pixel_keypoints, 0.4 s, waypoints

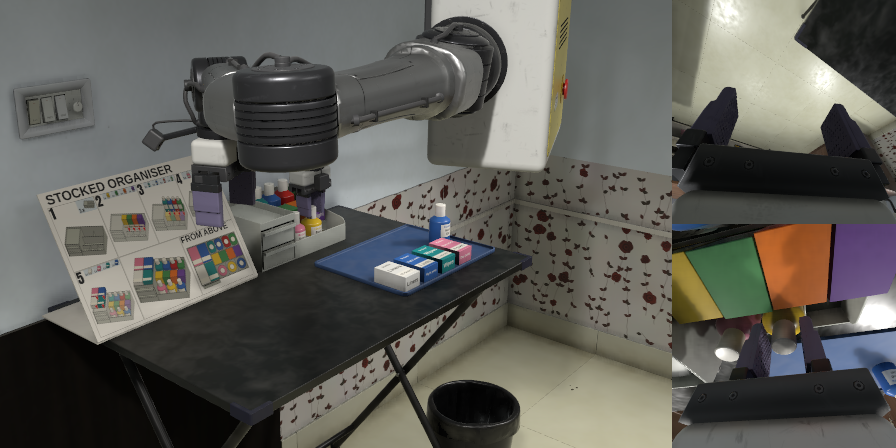R -61 -37 1999, 1 94 33, 66 -26 71, 34. L -155 -25 1168, 1 94 33, 32 -31 89, 94. Base. Camera 1467, -1 -94 -33

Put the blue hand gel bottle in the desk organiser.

R473401499467476500481469498 L386348500
